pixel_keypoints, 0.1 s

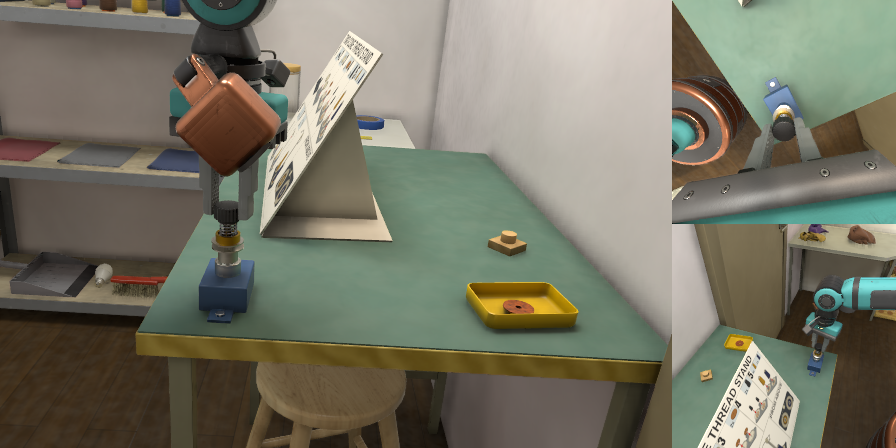R -116 -21 645, -7 93 36, 97 15 -20, 29. Camera 335, 7 -93 -36

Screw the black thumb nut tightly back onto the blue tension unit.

R393303500382469493402472507
